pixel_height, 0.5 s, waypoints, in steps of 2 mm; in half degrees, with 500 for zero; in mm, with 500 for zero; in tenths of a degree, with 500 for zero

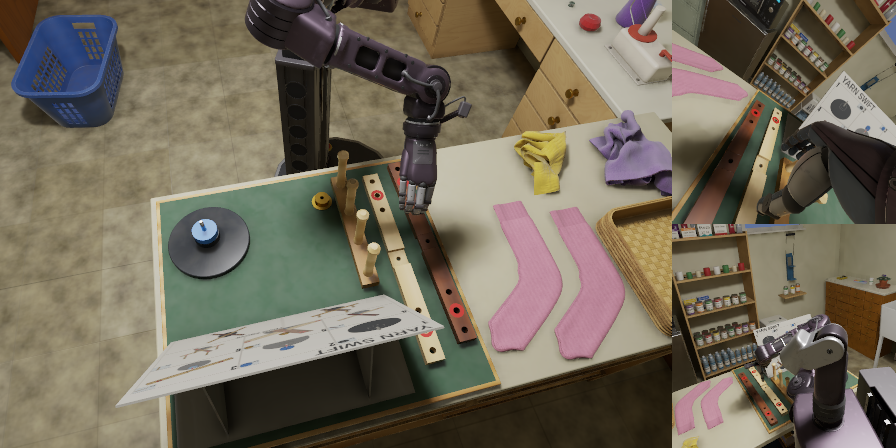R 185 671 471, 0 100 1, 0 1 -100, 63, tips 13 3 105, 17 77 106, 3 80 106, -10 80 102, -23 80 90. Base. Camera 1678, 4 86 51, 100 -4 0

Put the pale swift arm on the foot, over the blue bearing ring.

R404215480500570500484t500512499i500494499m500492499r500491500l500492502 B500500500
